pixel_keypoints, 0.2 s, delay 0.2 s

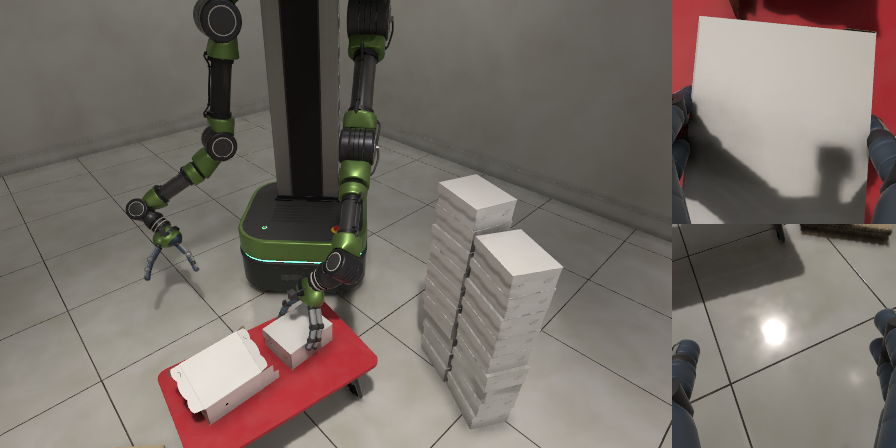R -531 153 1346, 23 93 -28, -94 14 -31, 126, tips 0 -75 146, 12 74 147, -12 74 147. L -109 285 1118, -35 92 18, -70 -38 60, 116, tips 0 66 146, 12 -67 147, -12 -67 147. Camera 1093, 0 -84 -54

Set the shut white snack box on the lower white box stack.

R332517500360563500312575500 L477568475447613472478648479t500486503i500515503m500514503
